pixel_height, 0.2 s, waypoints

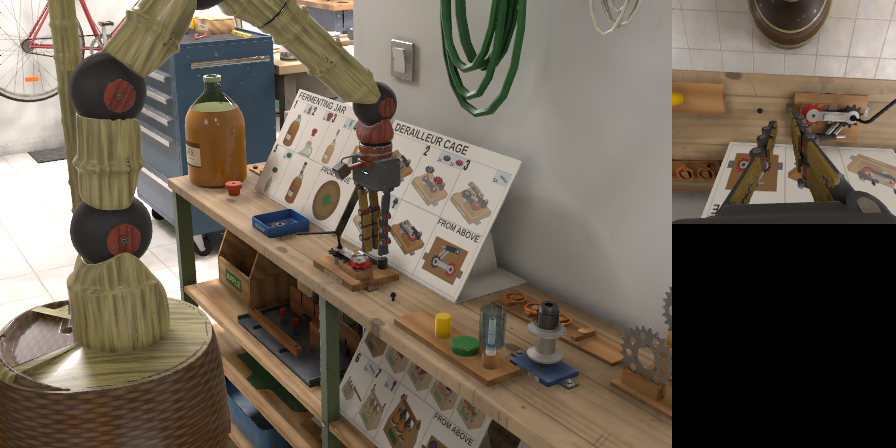R 75 604 1528, 3 100 1, -59 1 81, 22. Base. Camera 708, 0 35 94, 100 1 0

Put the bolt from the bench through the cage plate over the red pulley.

R382245104500531500496 B500500500
